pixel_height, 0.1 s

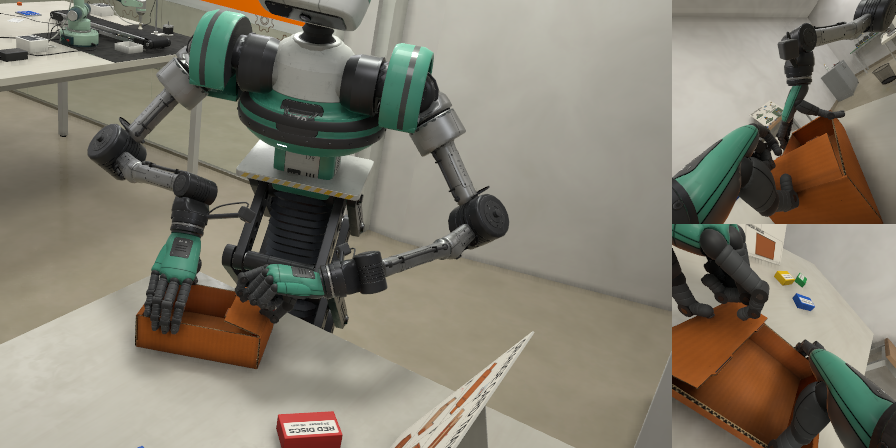R -177 728 1162, 0 100 2, -7 2 -100, 96, tips 13 -37 104, 21 129 107, 4 128 109, -13 128 107, -30 121 88. L -55 692 1130, -58 81 -10, 80 59 13, 16, tips 17 -27 104, 17 -72 107, 6 -43 74, -10 -40 66, -21 -39 59. Base. Camera 772, 6 41 91, 99 -14 0

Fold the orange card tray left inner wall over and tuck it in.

R180317028495501501500t502500501i501498502m500500500r500500500l500500500 L247319060504498482514t499514504i500501500m500500500r500500500l500500500
